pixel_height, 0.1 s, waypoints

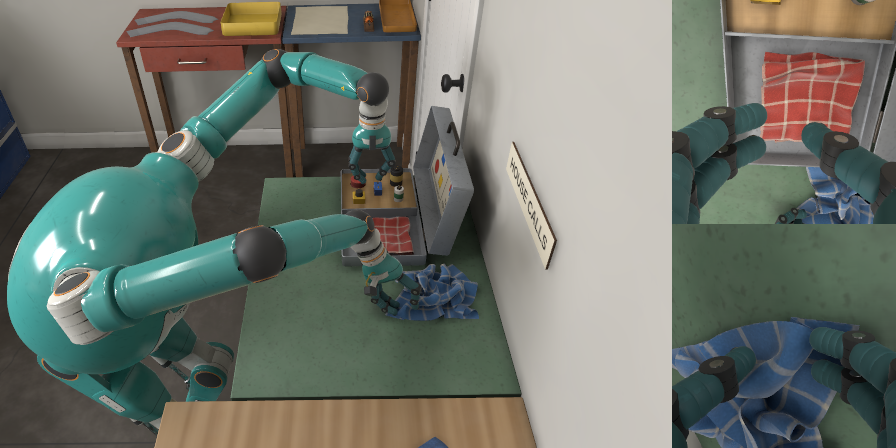R 131 987 848, 45 88 -16, -83 48 29, 34, tips 0 -27 146, 12 24 146, -12 25 147. L 67 830 1134, 0 100 0, 100 0 0, 22, tips 0 20 145, 12 -19 147, -12 -19 147. Base. Camera 1014, -1 66 75, 100 2 0

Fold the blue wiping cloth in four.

R395303026500499501502t500499500i500503501m500501500 L370174184500500501501t500500501i500499500m500500500 B500500500
